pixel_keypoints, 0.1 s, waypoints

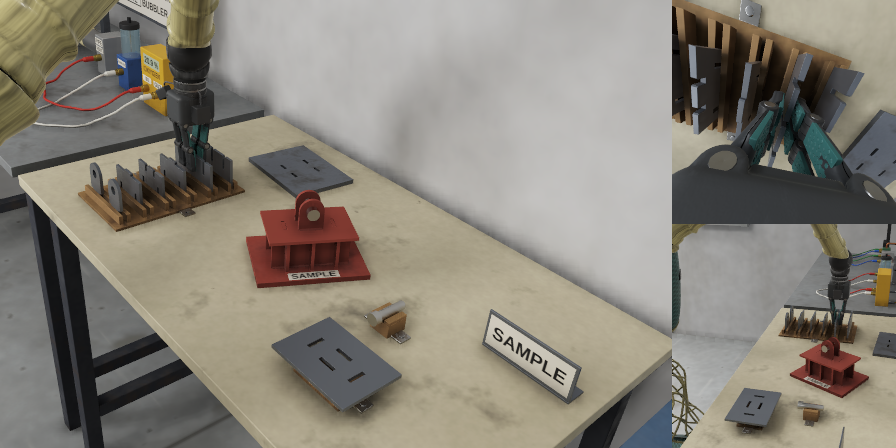R -297 -136 1443, -7 86 51, 75 -29 59, 12. Base. Camera 708, 8 -86 -51

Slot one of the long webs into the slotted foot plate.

R356318501353401503361398498 B500500500
